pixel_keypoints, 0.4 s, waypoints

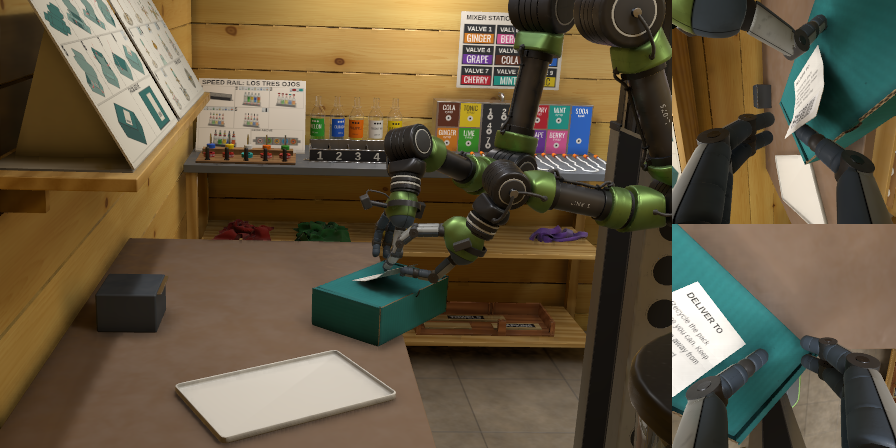R 100 68 1744, -25 86 44, -17 -48 86, 35, tips 0 -26 145, 12 26 147, -12 26 146. L 126 67 1593, -91 33 26, 38 91 17, 24, tips 0 22 146, 12 -19 147, -12 -19 147. Base. Camera 1422, 3 -96 -27

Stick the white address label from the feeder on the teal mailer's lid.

R557474504544561503538538506t500498501i500500500m500500500 L621518505564568504555532503t500500500i500500500m500501500 B500500500
